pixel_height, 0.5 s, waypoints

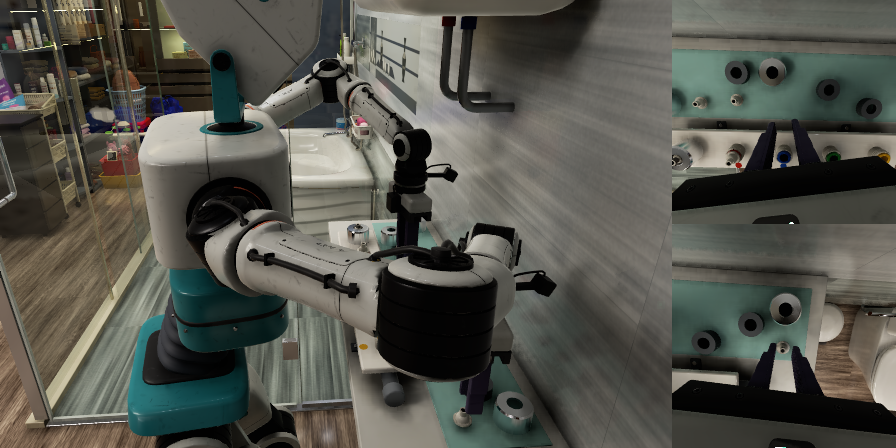R 205 556 579, 0 100 1, -1 1 -100, 29. L 149 518 950, 0 100 -1, 24 -1 -97, 30. Base. Camera 614, 0 41 91, 100 1 0

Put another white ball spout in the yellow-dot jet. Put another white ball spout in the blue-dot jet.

R470395058 L411248068501500500500 B500500500
